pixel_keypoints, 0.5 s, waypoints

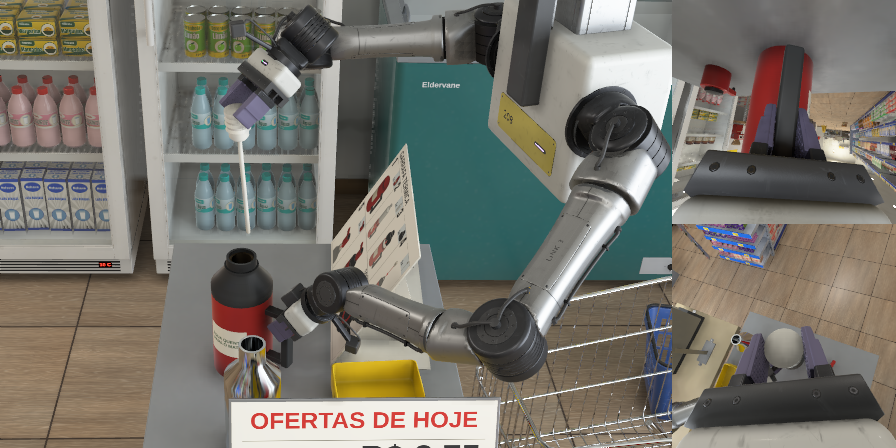R -162 -187 1659, -68 73 -1, -52 -48 70, 42. L -96 186 1825, -61 43 67, -50 46 -74, 22. Base. Camera 1281, 4 -84 -54

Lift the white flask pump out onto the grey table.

R426302545392391576394371574 L485614500443655504449647496 B500500500
